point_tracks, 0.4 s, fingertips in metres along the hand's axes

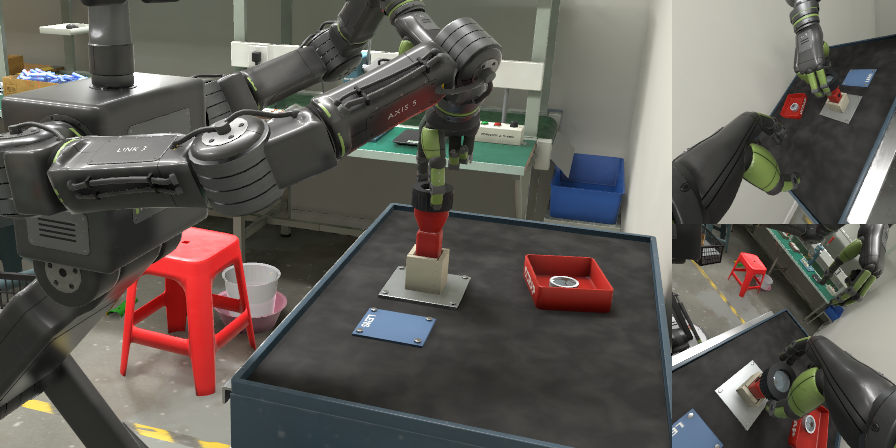R 132 -46 1080, -2 95 32, 0 -32 95, 64, tips 15 7 125, 24 86 126, 6 86 126, -10 40 66, -21 39 59. L 140 -196 1265, 0 95 31, -66 -23 72, 52, tips 15 -13 124, 24 -80 125, 6 -80 125, -10 -40 66, -21 -39 59. Base. Camera 458, 3 -94 -33
0: (437.2, 101.4, 1.042)
1: (435.8, 198.3, 1.041)
2: (428.4, 181.0, 1.120)
3 thumb: (0.015, 0.007, 0.125)
4 index: (0.024, 0.086, 0.126)
5 middle: (0.006, 0.086, 0.126)
6 ring: (-0.010, 0.040, 0.066)
7 little: (-0.021, 0.039, 0.059)
10: (425.8, 22.0, 1.228)
11: (406.7, 97.0, 1.291)
12: (440.2, 102.4, 1.239)
13 thumb: (0.015, -0.013, 0.124)
14 index: (0.024, -0.080, 0.125)
15 middle: (0.006, -0.080, 0.125)
16 ring: (-0.010, -0.040, 0.066)
17 little: (-0.021, -0.039, 0.059)
base: (0.000, 0.000, 0.000)

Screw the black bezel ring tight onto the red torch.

0: (437.1, 101.7, 1.041)
1: (434.8, 198.0, 1.043)
2: (428.9, 181.9, 1.117)
3 thumb: (0.015, 0.013, 0.125)
4 index: (0.023, 0.084, 0.126)
5 middle: (0.006, 0.083, 0.125)
10: (425.6, 22.0, 1.227)
11: (406.5, 96.9, 1.290)
12: (440.0, 102.4, 1.238)
13 thumb: (0.014, -0.013, 0.124)
14 index: (0.024, -0.081, 0.125)
